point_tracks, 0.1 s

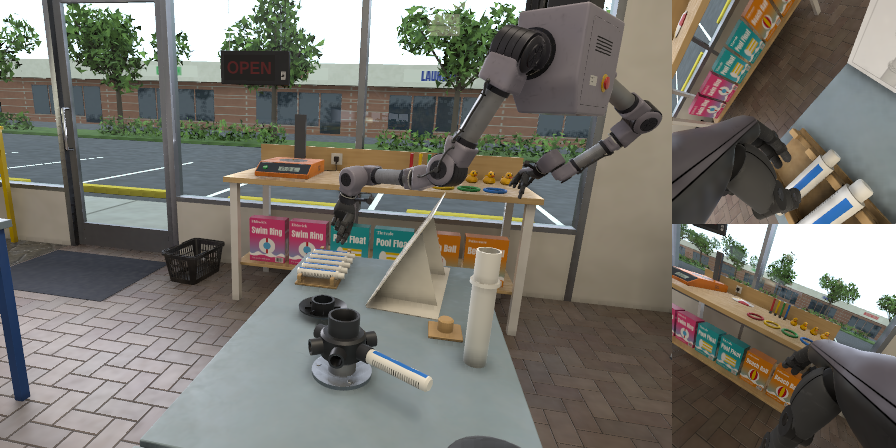R 789 -147 1861, -29 82 50, 10 -49 87, 96, tips 15 -12 123, 26 105 124, 5 106 125, -16 106 122, -40 102 103. L 14 52 1474, -37 92 -10, -17 -17 -97, 34, tips 15 -22 124, 23 -71 125, 5 -72 125, -11 -40 66, -27 -38 59. Base. Camera 497, 4 -97 -25
0: (529.7, 165.1, 1.801)
1: (519.2, 195.1, 1.810)
2: (512.0, 183.9, 1.911)
3: (0.015, -0.012, 0.123)
4: (0.026, 0.105, 0.124)
5: (0.005, 0.106, 0.125)
6: (-0.016, 0.106, 0.122)
7: (-0.040, 0.102, 0.103)
10: (351.8, 206.2, 1.486)
11: (337.9, 237.0, 1.448)
12: (340.3, 239.2, 1.501)
13: (0.015, -0.022, 0.124)
14: (0.023, -0.071, 0.125)
15: (0.005, -0.072, 0.125)
16: (-0.011, -0.040, 0.066)
17: (-0.027, -0.038, 0.059)
base: (0.000, 0.000, 0.000)

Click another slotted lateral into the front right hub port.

0: (529.7, 165.1, 1.801)
1: (519.1, 195.2, 1.810)
2: (511.9, 184.0, 1.910)
10: (352.1, 208.1, 1.490)
11: (337.9, 238.8, 1.453)
12: (340.4, 240.8, 1.505)
13: (0.015, -0.022, 0.125)
16: (-0.012, -0.040, 0.066)
